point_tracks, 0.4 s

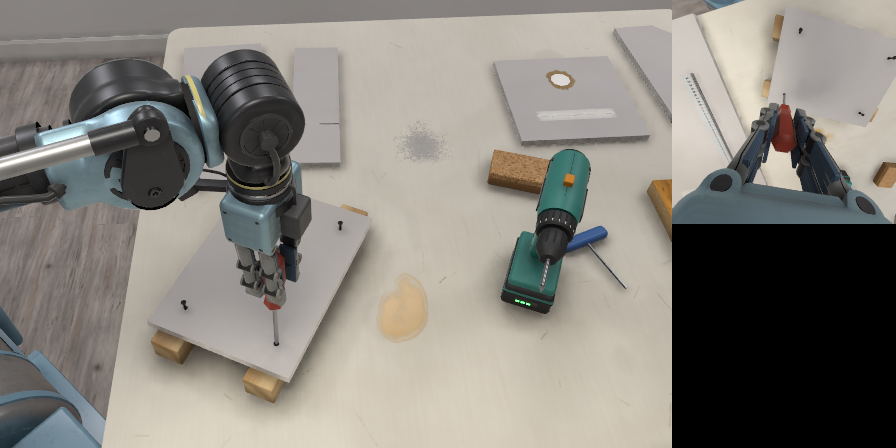R -74 59 774, 0 64 77, 39 -71 59, 24. Camera 848, 0 -64 -77
0: (262.9, 206.3, 0.681)
1: (262.6, 288.5, 0.761)
2: (279.6, 259.8, 0.787)

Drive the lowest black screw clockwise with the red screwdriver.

0: (260.6, 213.6, 0.690)
1: (263.4, 285.0, 0.778)
2: (274.7, 273.7, 0.788)
